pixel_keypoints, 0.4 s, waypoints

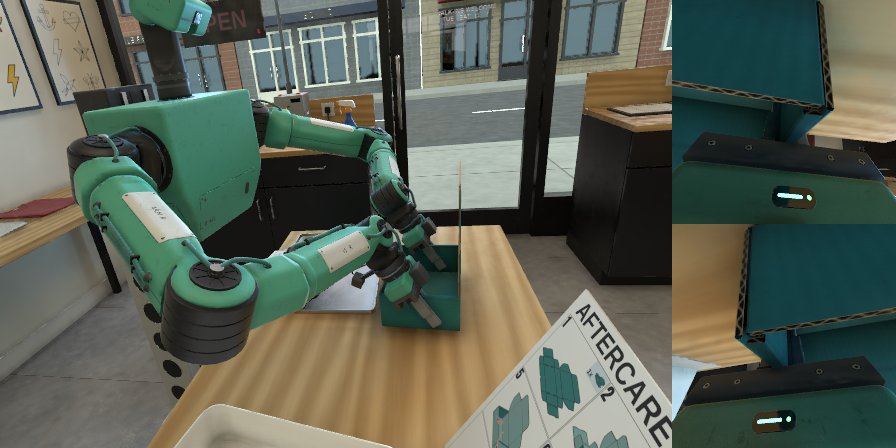R 195 186 789, 63 76 13, 28 -39 88, 9. L 261 97 991, 63 76 14, 28 -39 88, 9. Base. Camera 525, -11 -92 -38

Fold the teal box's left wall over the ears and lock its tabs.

R560570499596641504597631498 L574502499603553496602559503 B500500500
